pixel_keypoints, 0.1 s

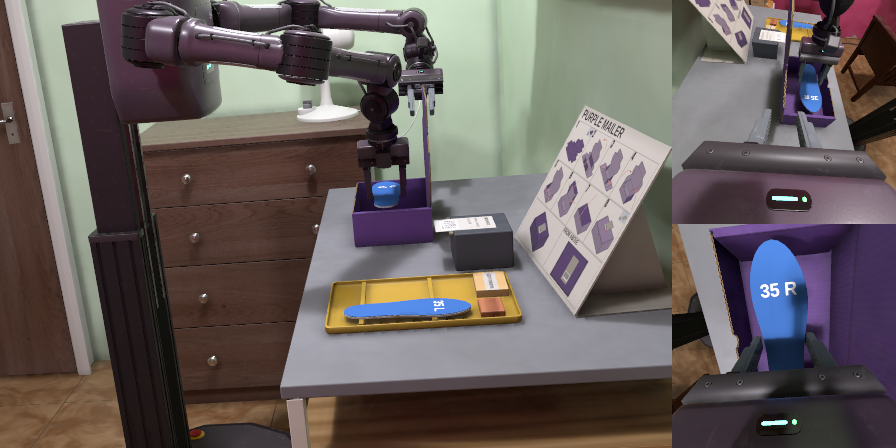R 113 -71 1886, 9 89 45, 99 -6 -9, 63. L 209 -278 2050, -2 80 -60, -100 4 9, 36. Base. Camera 567, -9 -95 -29

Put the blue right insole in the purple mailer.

R546401505536476505564472506 L582278500573329500596328500 B500500500
